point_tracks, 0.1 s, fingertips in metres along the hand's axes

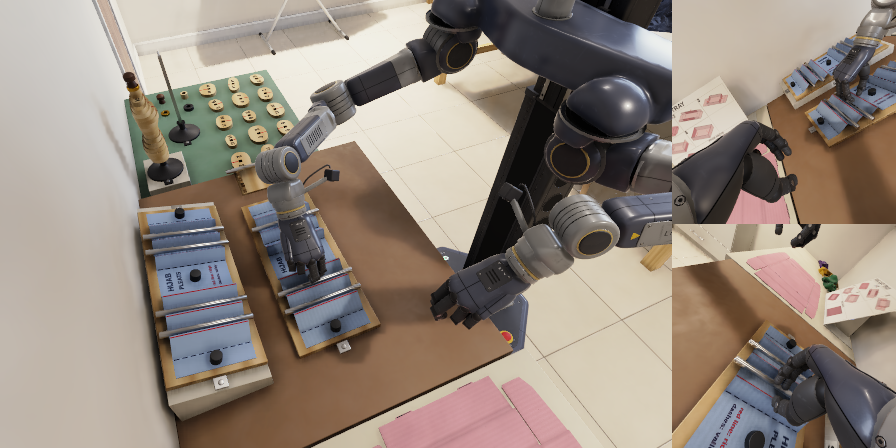R -51 98 910, 1 67 74, 40 68 -62, 15, tips 15 29 124, 23 59 125, 7 58 126, -10 43 56, -22 42 51. L 194 136 713, -14 57 81, 92 -24 32, 27, tips 15 -26 124, 23 -68 125, 7 -68 125, -10 -40 66, -21 -39 60. Base. Camera 790, -1 -67 -74
0: (308.0, 232.1, 0.821)
1: (308.3, 262.8, 0.921)
2: (314.2, 275.0, 0.899)
3 thumb: (0.015, 0.029, 0.124)
4 index: (0.023, 0.059, 0.125)
5 middle: (0.007, 0.058, 0.126)
6 ring: (-0.010, 0.043, 0.056)
7 little: (-0.022, 0.042, 0.051)
10: (480.8, 270.0, 0.616)
11: (462.6, 300.1, 0.721)
12: (439.4, 308.5, 0.705)
13 thumb: (0.015, -0.026, 0.124)
14 index: (0.023, -0.068, 0.125)
15 middle: (0.007, -0.068, 0.125)
16 ring: (-0.010, -0.040, 0.066)
17 little: (-0.021, -0.039, 0.060)
base: (0.000, 0.000, 0.000)

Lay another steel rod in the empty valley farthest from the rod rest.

0: (308.0, 231.2, 0.819)
1: (308.3, 262.1, 0.919)
2: (314.2, 274.3, 0.897)
3 thumb: (0.015, 0.028, 0.124)
4 index: (0.024, 0.059, 0.125)
7 little: (-0.021, 0.042, 0.052)
10: (480.7, 269.9, 0.616)
11: (462.6, 300.0, 0.721)
12: (439.3, 308.5, 0.705)
17 little: (-0.021, -0.039, 0.059)
